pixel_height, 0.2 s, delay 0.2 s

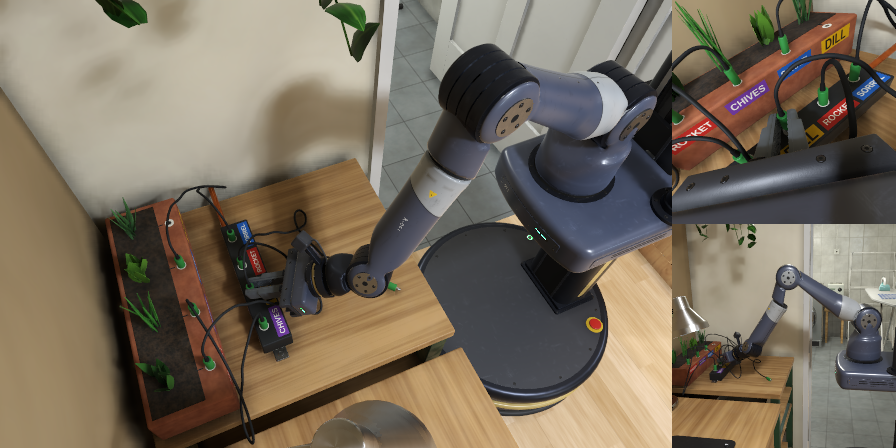R -148 841 429, -90 42 8, 9 1 100, 12. Base. Camera 906, 0 83 56, 100 0 0

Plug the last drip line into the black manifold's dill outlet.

R256291049500500500488 B500500500
